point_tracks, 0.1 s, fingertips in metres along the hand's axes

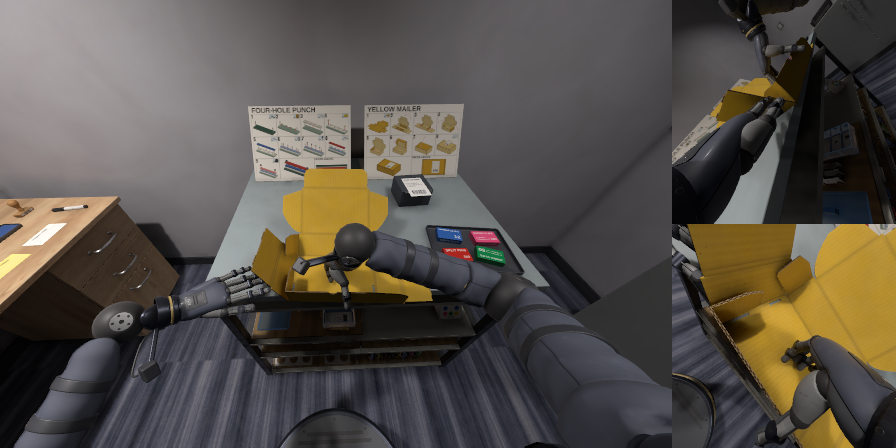R 5 165 582, 12 87 48, -35 -41 84, 96, tips 17 -21 117, 21 87 125, 1 101 123, -12 90 122, -28 91 108. L -251 209 578, 25 38 89, -84 54 1, 32, tips 56 -104 74, 35 -147 92, 4 -154 101, -17 -142 101, -40 -123 85. Base. Head -2 44. Camera 1411, 0 -72 -69
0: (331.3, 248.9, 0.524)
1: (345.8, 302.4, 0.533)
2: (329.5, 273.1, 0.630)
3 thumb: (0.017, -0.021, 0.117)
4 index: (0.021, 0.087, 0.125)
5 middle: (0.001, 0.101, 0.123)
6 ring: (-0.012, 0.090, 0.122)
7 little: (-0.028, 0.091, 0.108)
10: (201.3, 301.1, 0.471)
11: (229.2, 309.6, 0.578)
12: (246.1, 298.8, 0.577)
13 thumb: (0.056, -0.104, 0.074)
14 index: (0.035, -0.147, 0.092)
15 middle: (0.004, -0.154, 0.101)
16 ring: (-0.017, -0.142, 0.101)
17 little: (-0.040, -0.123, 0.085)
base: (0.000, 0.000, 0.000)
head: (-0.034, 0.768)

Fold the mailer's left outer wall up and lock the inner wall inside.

0: (331.7, 252.9, 0.537)
1: (346.7, 306.0, 0.540)
2: (330.2, 278.2, 0.639)
3 thumb: (0.015, -0.019, 0.118)
5 middle: (0.004, 0.096, 0.125)
10: (211.2, 279.5, 0.504)
11: (233.8, 293.5, 0.608)
12: (249.7, 282.9, 0.612)
13 thumb: (0.056, -0.103, 0.074)
14 index: (0.026, -0.144, 0.097)
15 middle: (0.004, -0.153, 0.102)
16 ring: (-0.017, -0.145, 0.097)
